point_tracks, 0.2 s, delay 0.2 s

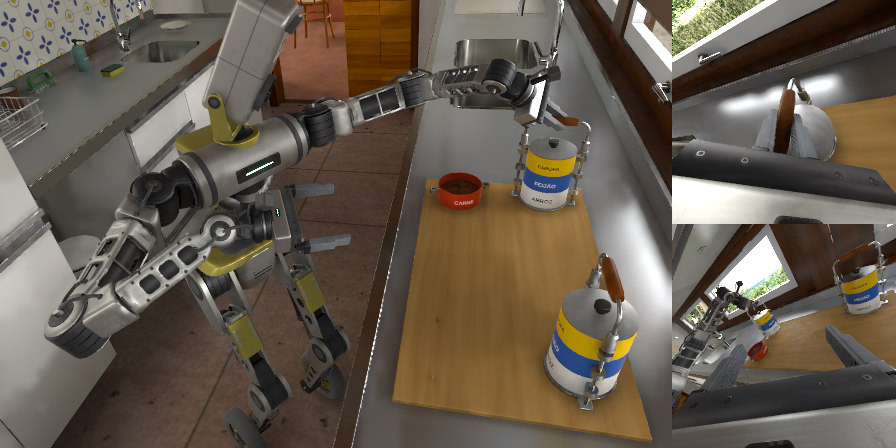R -2 -19 907, 96 -13 23, 24 78 -57, 110. L 536 -247 1184, 83 40 40, -31 91 -27, 20. Base. Camera 791, -7 -80 -60
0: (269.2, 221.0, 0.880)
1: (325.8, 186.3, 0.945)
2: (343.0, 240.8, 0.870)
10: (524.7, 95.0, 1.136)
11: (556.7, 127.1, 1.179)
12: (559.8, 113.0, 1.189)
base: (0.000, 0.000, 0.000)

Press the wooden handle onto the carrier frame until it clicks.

0: (269.8, 220.7, 0.880)
1: (326.5, 186.1, 0.945)
2: (343.6, 240.6, 0.870)
10: (526.1, 92.6, 1.133)
11: (558.2, 122.0, 1.179)
12: (559.8, 114.7, 1.185)
